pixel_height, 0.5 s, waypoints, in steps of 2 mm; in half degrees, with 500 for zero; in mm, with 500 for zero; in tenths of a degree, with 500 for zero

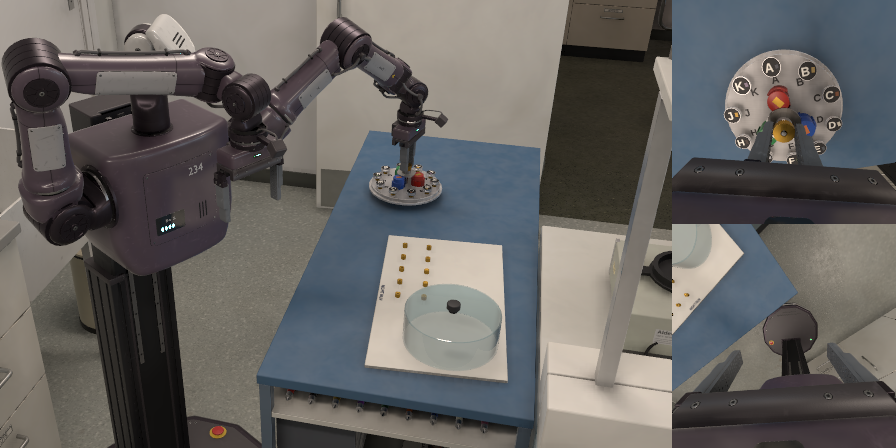R -147 736 1308, 0 100 0, -71 0 -71, 110. L 204 984 1977, 0 100 0, -49 0 -87, 27. Base. Camera 1952, 1 51 86, 100 -1 0

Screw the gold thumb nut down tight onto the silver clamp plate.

R250202608500500500500 L406163484500554500473 B500500500
